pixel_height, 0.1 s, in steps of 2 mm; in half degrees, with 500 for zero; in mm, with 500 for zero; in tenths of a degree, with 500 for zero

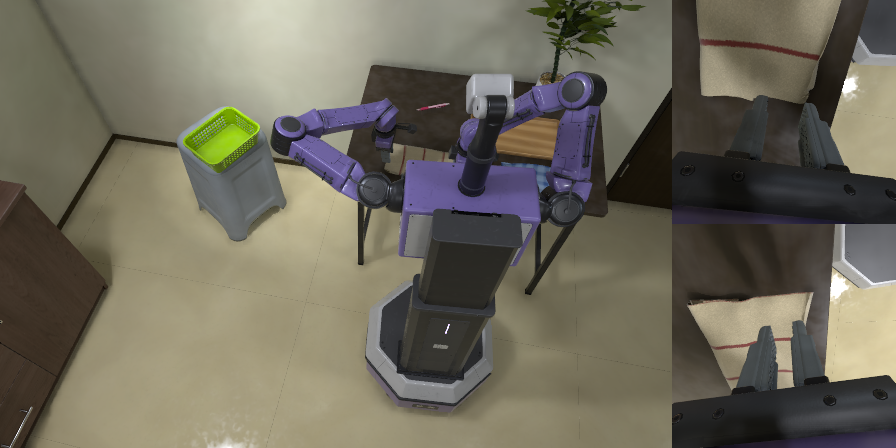R 350 1375 1101, -11 98 14, -15 12 -98, 19. L 125 1369 1172, 11 99 5, -27 7 -96, 33. Base. Camera 2186, -3 84 54, 100 4 0

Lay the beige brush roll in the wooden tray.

R457157408491505493540 L383139411494496511540 B500500500
